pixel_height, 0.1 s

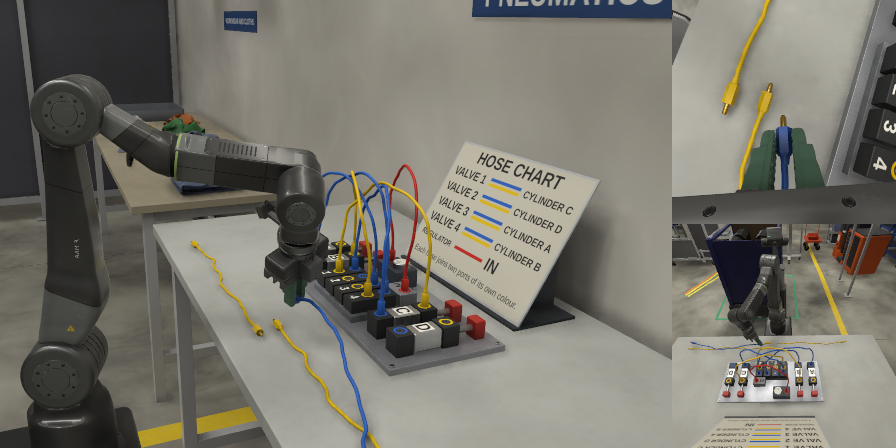R -66 471 1084, -7 90 42, 65 -28 71, 14. Base. Camera 551, 0 30 95, 100 -2 0

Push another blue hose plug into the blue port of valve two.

R300288084494489485487 B500500500
